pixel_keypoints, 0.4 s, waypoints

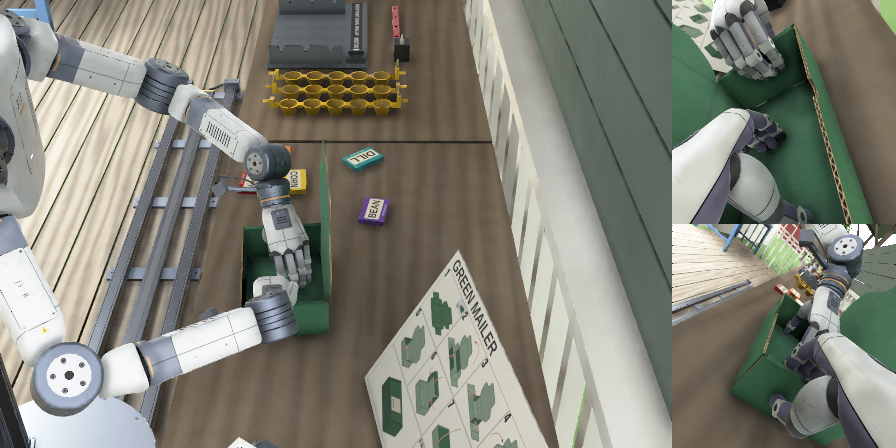R -122 170 1612, 0 57 82, -6 -82 57, 14, tips 16 36 121, 20 65 125, 4 66 124, -12 67 122, -28 69 109. L -110 98 1756, 2 81 59, -31 -55 77, 82, tips 14 5 124, 21 -93 125, 4 -91 124, -13 -94 122, -28 -96 107. Base. Camera 1135, -1 -81 -59

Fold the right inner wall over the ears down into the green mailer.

R429588502433644505433630500t504528487i500481494m500491497r500493498l500493499 L440511508437560507449605511t501495501i500501501m500497501r500499500l500500500 B500500499
